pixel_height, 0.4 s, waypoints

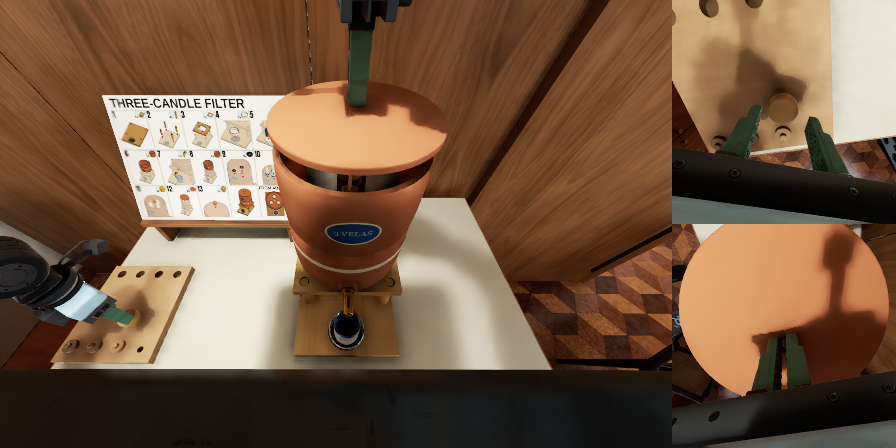R 26 112 302, 1 100 0, -3 0 100, 7. L -469 491 155, 1 100 1, 92 0 -39, 50. Base. Head 0 51. Camera 557, 0 78 63, 100 0 0

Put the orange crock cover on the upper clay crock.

R355093443500500500493 L115312066500499500500
